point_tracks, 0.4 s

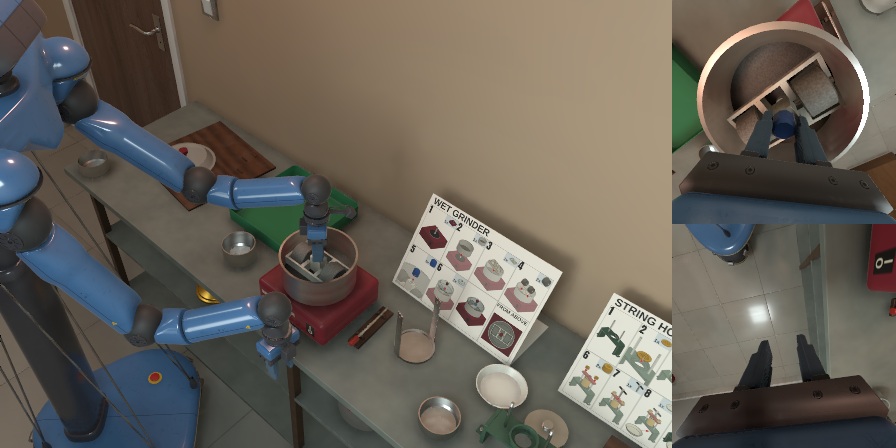R -134 348 1603, 0 72 69, 70 -49 52, 36. L -49 76 1785, 0 73 69, 1 69 -73, 33. Base. Camera 2278, 0 -72 -69
0: (276.8, 336.2, 1.520)
1: (271.1, 373.1, 1.588)
2: (288.3, 359.1, 1.617)
10: (316.1, 218.8, 1.703)
11: (316.8, 258.3, 1.766)
12: (317.0, 244.2, 1.805)
base: (0.000, 0.000, 0.000)

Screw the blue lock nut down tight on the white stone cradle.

0: (276.5, 336.0, 1.520)
1: (270.9, 372.9, 1.588)
2: (288.1, 358.9, 1.617)
10: (316.1, 218.6, 1.702)
11: (316.7, 259.9, 1.761)
12: (316.6, 242.4, 1.808)
